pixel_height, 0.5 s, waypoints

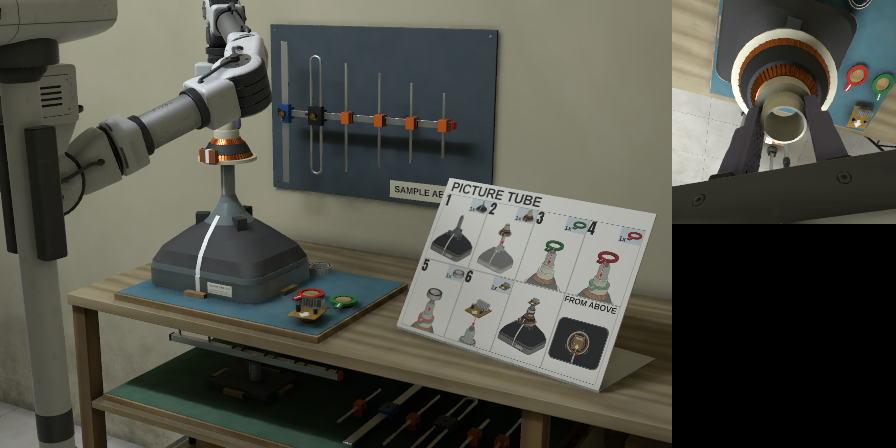R -223 279 1921, 1 100 -1, 100 -1 -1, 36. Camera 632, 0 25 97, 100 0 0

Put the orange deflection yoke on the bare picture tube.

R226154286500500500487
